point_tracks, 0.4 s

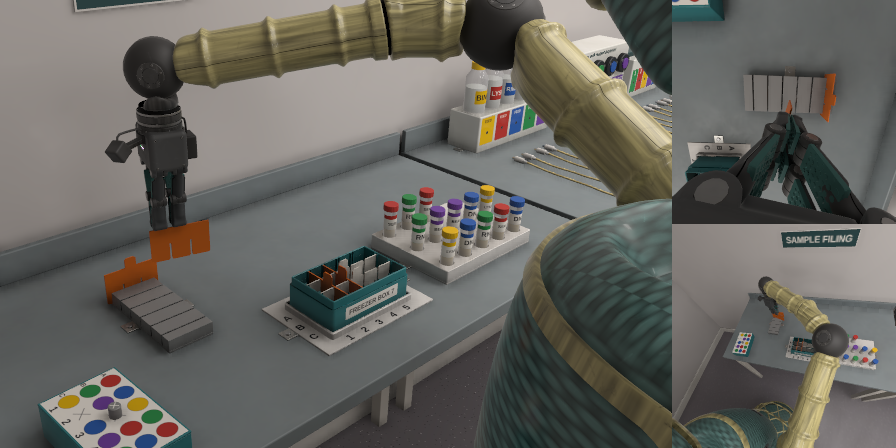R -259 -12 1115, -3 89 45, -47 -41 78, 1. Base. Camera 669, 3 -90 -44
0: (160.5, 141.9, 1.061)
1: (168.7, 218.0, 1.107)
2: (164.8, 212.6, 1.123)
base: (0.000, 0.000, 0.000)

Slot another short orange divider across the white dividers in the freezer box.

0: (228.9, 137.6, 1.082)
1: (231.2, 213.0, 1.126)
2: (232.8, 207.5, 1.144)
